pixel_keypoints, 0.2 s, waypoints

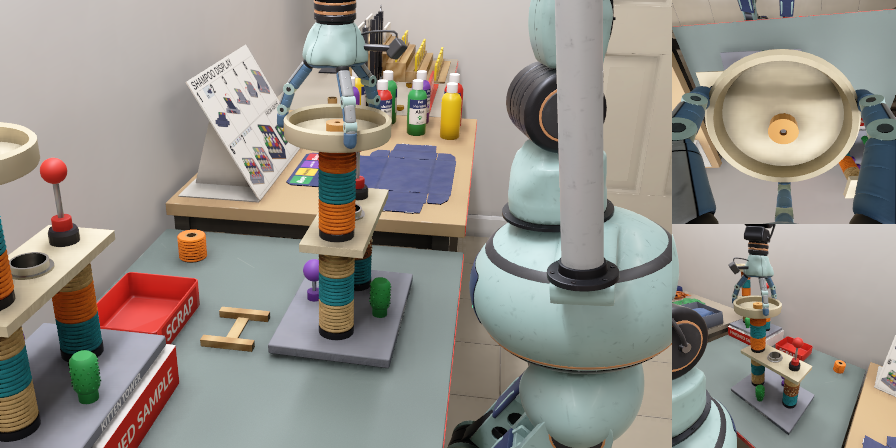R -1 -149 1145, 0 91 41, -70 29 -65, 142, tips 0 -87 142, 72 44 144, -69 41 146. Base. Camera 706, 0 -92 -40

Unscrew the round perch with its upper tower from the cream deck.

R501229502515330514485373486t500558505i435449494m564459494 B500500500
